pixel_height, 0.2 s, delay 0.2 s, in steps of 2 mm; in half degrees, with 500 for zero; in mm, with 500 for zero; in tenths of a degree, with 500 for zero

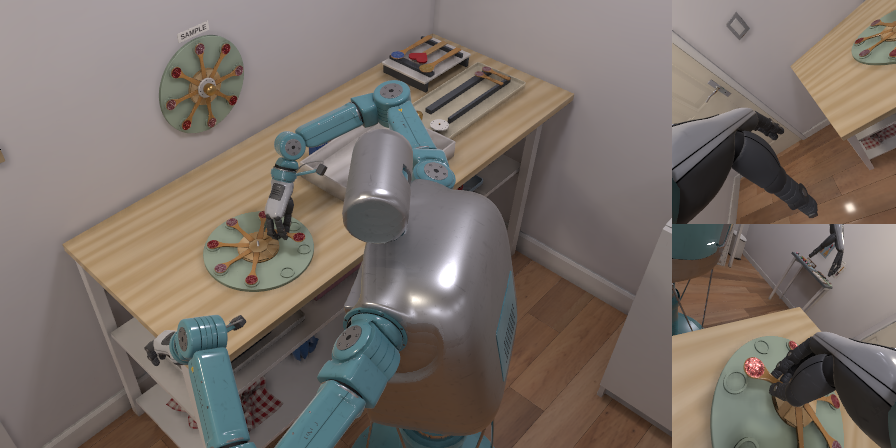R -157 1258 1311, 6 100 -2, -46 1 -89, 5, tips 16 36 124, 24 55 126, 6 58 125. L -320 1148 815, 0 100 0, 83 0 -56, 96, tips 15 12 123, 21 -106 124, 4 -106 125. Base. Camera 2120, -1 68 73, 100 2 0

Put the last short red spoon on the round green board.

R286242417499467498495t500512496i498492497m500494497 L181369486
